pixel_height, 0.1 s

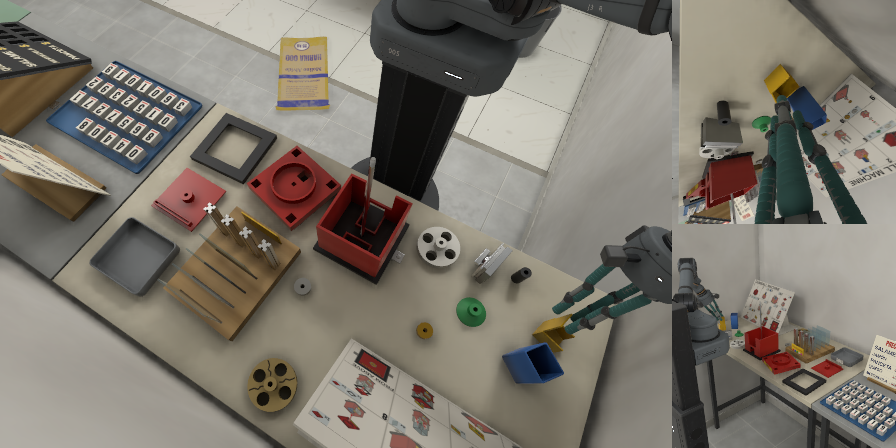R 415 660 114, -36 88 -30, 64 0 -77, 28. Base. Camera 754, -1 91 41, 100 1 0

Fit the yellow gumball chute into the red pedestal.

R569317091500500500500 B500500500
